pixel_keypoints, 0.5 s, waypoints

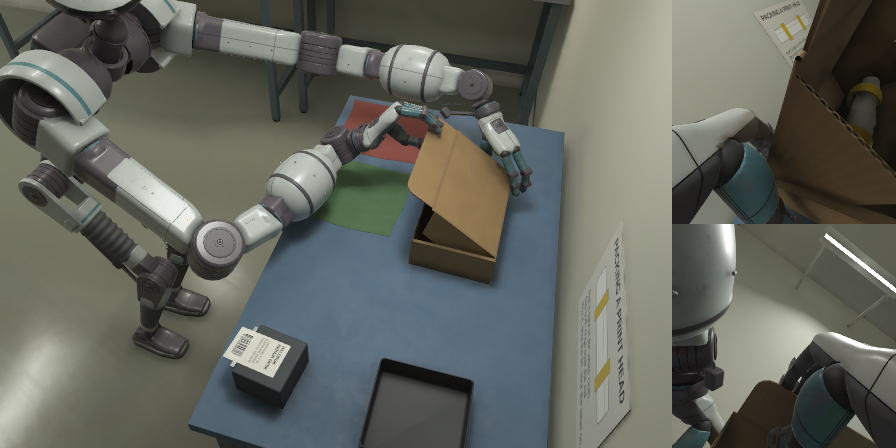R 239 -229 1398, 95 30 -11, 12 -65 -75, 33, tips 19 19 152, 30 73 154, 5 73 154. L 436 -118 1498, 20 82 54, -43 -42 80, 105, tips 21 5 154, 30 -121 155, 6 -121 154. Base. Camera 1939, 0 -68 -74

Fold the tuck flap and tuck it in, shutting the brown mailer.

R552333492596368494602339489t500500500i500500500m500500500 L662370500649419498679444502t500500500i500500500m500500500 B500500500
